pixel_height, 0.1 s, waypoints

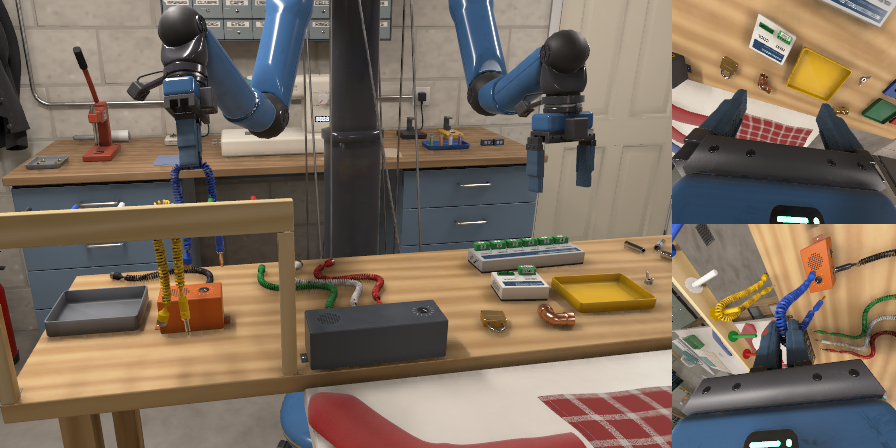R -232 211 892, 10 89 -45, 3 45 89, 13. L 400 271 981, 5 99 -13, 94 0 33, 94. Base. Camera 498, 0 34 94, 100 0 0

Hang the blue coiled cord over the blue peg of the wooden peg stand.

R155163288500500501487 L559182227 B500500500
